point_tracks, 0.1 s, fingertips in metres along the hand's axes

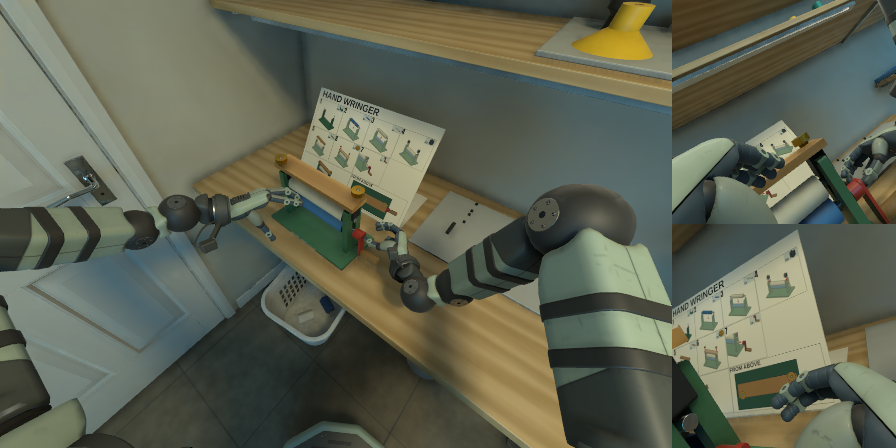R 95 23 679, -73 -29 62, 66 -55 51, 40, tips 11 13 104, 20 65 105, 5 65 105, -8 34 55. L -111 -9 589, 67 46 58, -62 78 11, 81, tips 13 10 103, 18 -89 104, 3 -89 105, -11 -90 102. Base. Camera 605, 0 -67 -74
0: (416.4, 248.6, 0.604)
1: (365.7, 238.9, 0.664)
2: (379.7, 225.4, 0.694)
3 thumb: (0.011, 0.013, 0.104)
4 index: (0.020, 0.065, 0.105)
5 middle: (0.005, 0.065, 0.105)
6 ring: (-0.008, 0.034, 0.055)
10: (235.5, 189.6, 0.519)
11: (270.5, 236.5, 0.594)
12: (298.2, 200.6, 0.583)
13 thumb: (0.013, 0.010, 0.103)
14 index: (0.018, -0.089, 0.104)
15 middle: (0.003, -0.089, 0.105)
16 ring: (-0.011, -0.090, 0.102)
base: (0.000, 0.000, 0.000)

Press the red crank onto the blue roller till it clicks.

0: (410.7, 247.1, 0.610)
1: (363.2, 235.1, 0.674)
2: (374.0, 225.2, 0.697)
3 thumb: (0.019, 0.019, 0.104)
10: (235.0, 189.5, 0.522)
11: (270.1, 236.1, 0.597)
12: (297.5, 200.4, 0.586)
